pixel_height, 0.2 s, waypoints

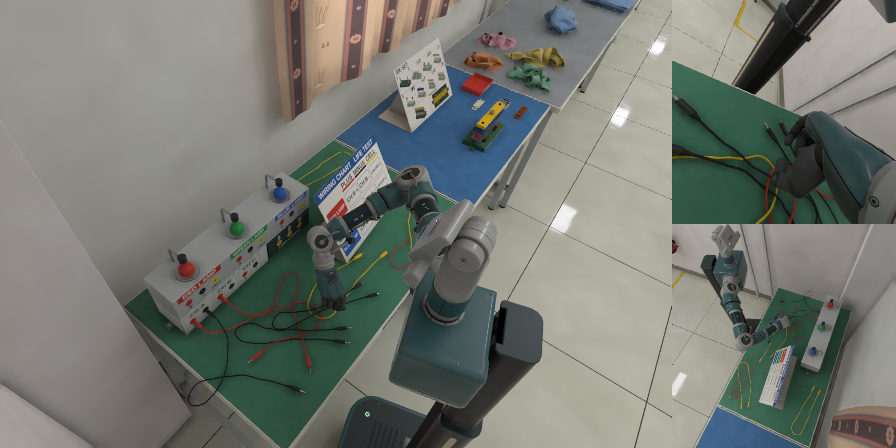R 45 1179 688, -9 99 -8, 48 -3 -88, 11, tips 18 28 106, 17 66 108, 6 43 74, -10 40 66, -21 39 60. Base. Camera 1249, 4 76 65, 100 -5 0

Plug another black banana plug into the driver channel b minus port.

R333305064505512487499t500500500i500500500m500500500r500500500l501500499
